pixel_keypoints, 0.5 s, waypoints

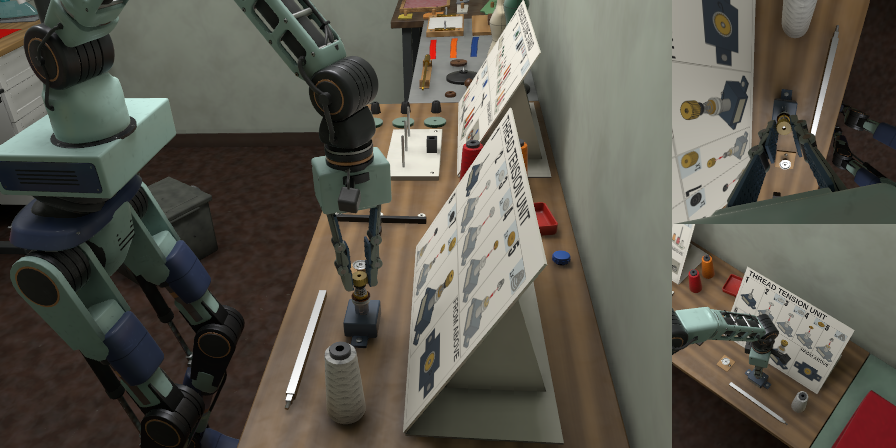R 34 71 950, 8 86 51, -97 19 -15, 23. Base. Camera 654, -8 -85 -52

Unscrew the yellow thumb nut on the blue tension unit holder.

R516464502524561514520581490 B500500500
